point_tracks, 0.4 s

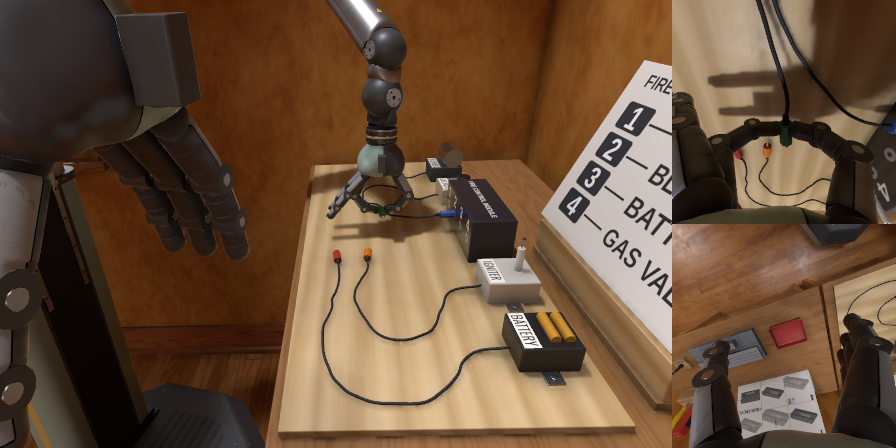R -105 39 231, 3 89 46, 27 -45 85, 126, tips 0 -75 145, 23 74 147, 0 74 147, -23 74 147. L 89 -20 930, 1 93 37, 100 1 -6, 8, tips 0 16 127, 23 -98 133, 0 -10 128, -23 -98 133. Base. Camera 452, -3 -89 -46
0: (51.4, 47.1, 0.176)
1: (-2.7, 417.2, 0.169)
2: (201.2, 232.3, 0.293)
3: (0.000, -0.075, 0.145)
4: (0.023, 0.074, 0.147)
5: (0.000, 0.074, 0.147)
6: (-0.023, 0.074, 0.147)
10: (380.1, 155.2, 0.886)
11: (385.7, 213.3, 0.929)
12: (372.0, 213.2, 0.931)
13: (0.000, 0.016, 0.127)
14: (0.023, -0.098, 0.133)
15: (0.000, -0.010, 0.128)
16: (-0.023, -0.098, 0.133)
base: (0.000, 0.000, 0.000)

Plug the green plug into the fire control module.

0: (52.7, 48.4, 0.176)
1: (-1.6, 418.8, 0.168)
2: (201.9, 233.2, 0.293)
10: (391.3, 152.8, 0.845)
11: (396.7, 212.5, 0.892)
12: (387.9, 214.6, 0.885)
13: (0.000, -0.004, 0.115)
14: (0.023, -0.090, 0.139)
15: (0.000, 0.018, 0.107)
16: (-0.023, -0.090, 0.139)
base: (0.000, 0.000, -0.001)
